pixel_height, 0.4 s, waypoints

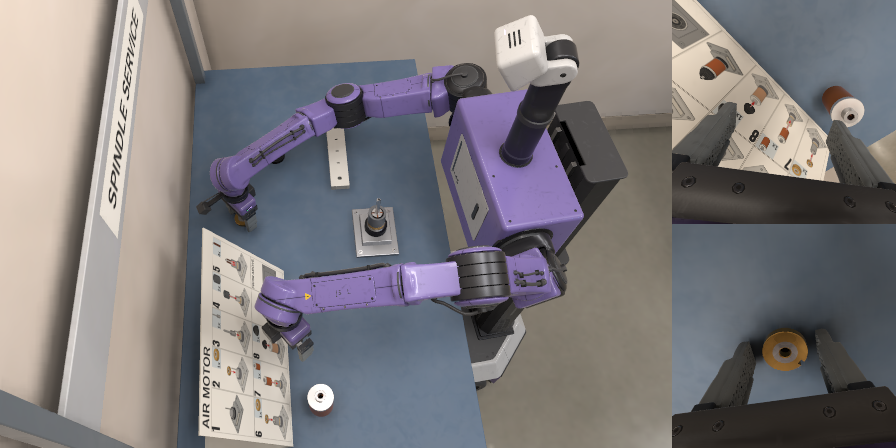R -244 1341 737, 0 100 -1, -70 0 72, 64. L -94 1160 361, 0 100 0, 66 0 -75, 94. Base. Camera 1354, 0 88 47, 100 0 0

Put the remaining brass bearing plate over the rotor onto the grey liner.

R242216013500499500469 L288335194 B500500500
